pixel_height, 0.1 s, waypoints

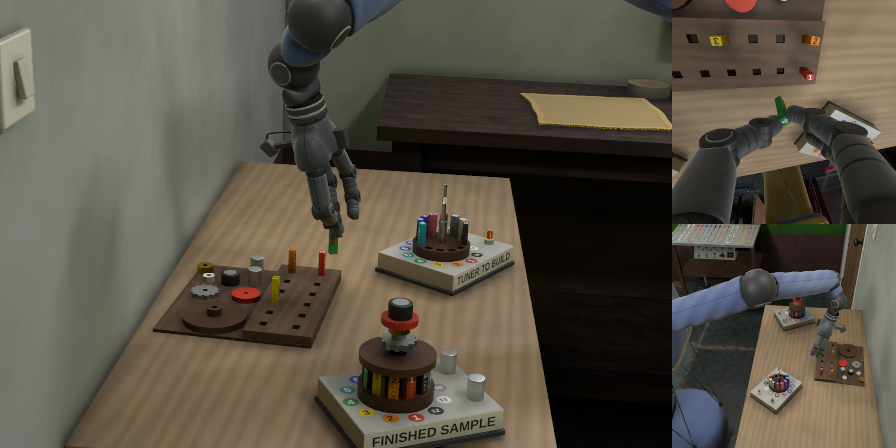R 24 581 1655, 28 95 12, 21 -18 96, 15, tips 0 -12 177, 15 11 178, -15 39 178. Base. Camera 718, 1 33 94, 100 -4 0

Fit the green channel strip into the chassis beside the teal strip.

R345215141500546500486t500504498i500493497m500500500 B500501500
